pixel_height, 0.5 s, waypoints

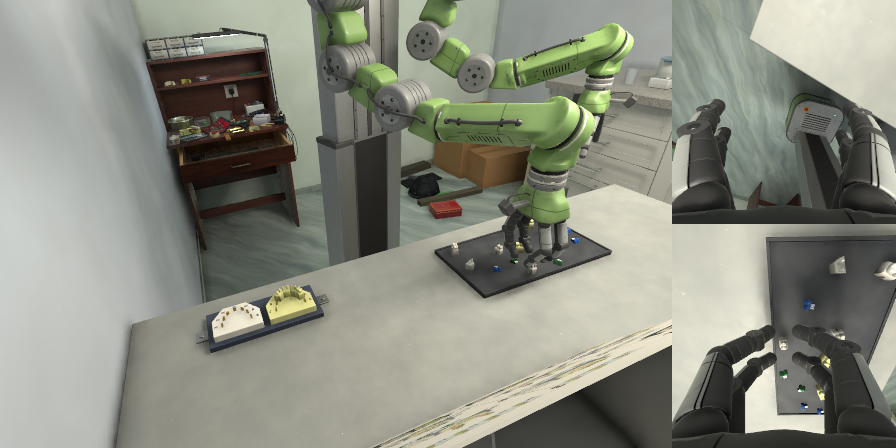R 346 445 599, 0 100 0, -36 0 93, 18, tips 18 -17 147, 18 17 147, -18 17 147, -18 -17 146. L 662 382 1010, 0 100 0, -66 0 -75, 126, tips 18 74 147, 18 -74 147, -18 -74 147, -18 74 147. Base. Camera 504, -4 50 86, 100 7 0

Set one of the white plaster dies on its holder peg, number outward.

R525266027500499500500i500500500m500501501r500500500 L581143122 B500500500
